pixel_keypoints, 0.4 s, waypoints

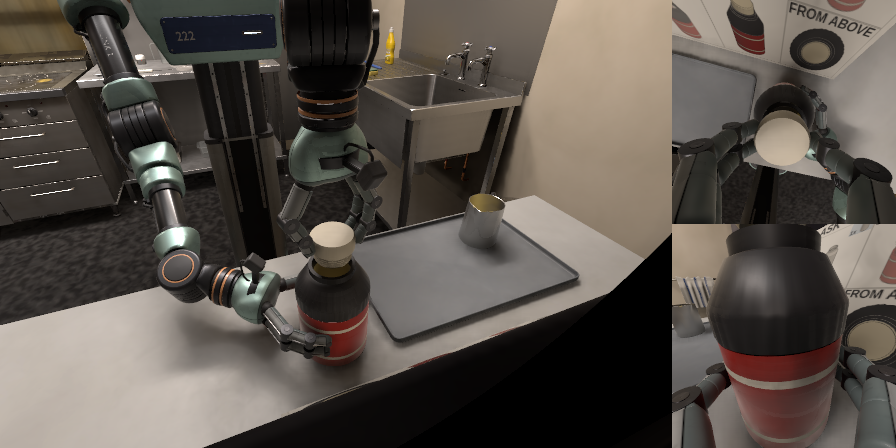R -10 135 506, 97 22 -10, -21 57 -80, 97, tips 0 -58 146, 12 55 147, -12 55 147. L -6 16 421, 1 81 58, -85 32 -42, 49, tips 0 33 145, 12 -34 146, -12 -34 146. Base. Camera 462, -1 -82 -58

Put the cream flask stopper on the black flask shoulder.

R418603500499596489484674513t500535498i500472499m500471499 L491406523475545527511523511t500469488i500527493m500527492 B500500500
